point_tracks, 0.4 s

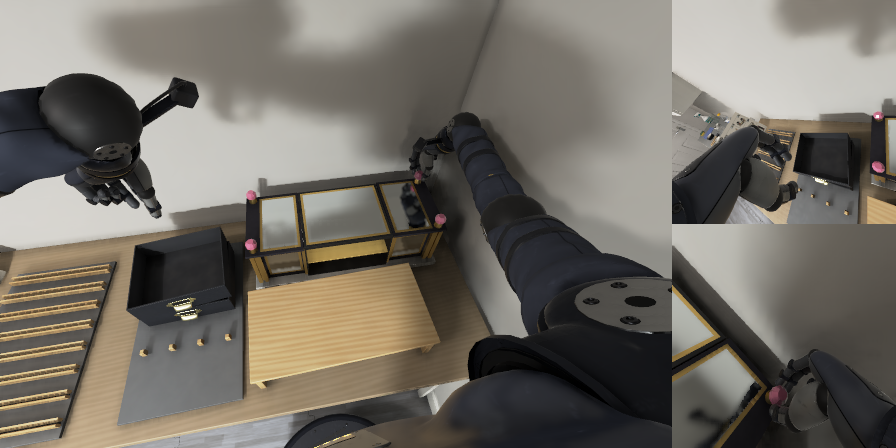R 253 -153 912, 4 69 73, -37 -66 65, 23, tips 15 26 125, 24 65 126, 6 63 125, -10 40 66, -22 39 60. L -297 -31 472, 0 62 78, 82 45 -35, 29, tips 15 -25 124, 24 -68 125, 7 -69 125, -10 -40 66, -21 -39 60. Base. Head -25 52. Camera 827, 0 -62 -79
0: (426.1, 136.5, 0.825)
1: (423.0, 176.1, 0.898)
2: (415.2, 168.3, 0.926)
3: (0.015, 0.026, 0.125)
4: (0.024, 0.065, 0.126)
5: (0.006, 0.063, 0.125)
6: (-0.010, 0.040, 0.066)
7: (-0.022, 0.039, 0.060)
10: (97.3, 138.0, 0.378)
11: (154.1, 209.5, 0.463)
12: (135.2, 196.3, 0.480)
13: (0.015, -0.025, 0.124)
14: (0.024, -0.068, 0.125)
15: (0.007, -0.069, 0.125)
16: (-0.010, -0.040, 0.066)
17: (-0.021, -0.039, 0.060)
base: (0.000, 0.000, 0.000)
head: (-0.442, 0.907)

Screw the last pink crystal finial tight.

0: (427.9, 136.7, 0.826)
1: (419.6, 174.9, 0.904)
2: (418.2, 170.1, 0.921)
3: (0.017, 0.046, 0.119)
4: (0.023, 0.055, 0.123)
5: (0.006, 0.056, 0.122)
6: (-0.010, 0.040, 0.061)
7: (-0.021, 0.039, 0.057)
10: (97.2, 138.1, 0.378)
11: (154.1, 209.7, 0.463)
12: (135.1, 196.4, 0.480)
14: (0.023, -0.068, 0.125)
15: (0.006, -0.068, 0.125)
16: (-0.010, -0.040, 0.065)
